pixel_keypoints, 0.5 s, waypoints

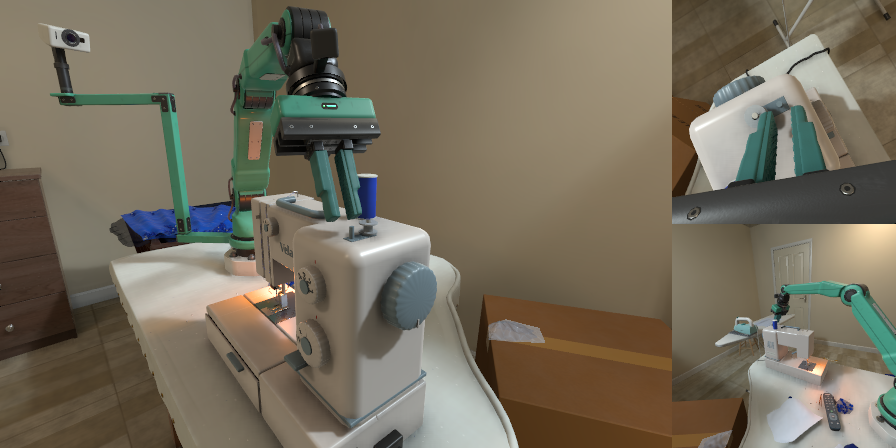R 6 -17 352, 20 96 -21, -92 11 -38, 14. Camera 1148, 0 -96 -27

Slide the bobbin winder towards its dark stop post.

R476245507532381519460384466
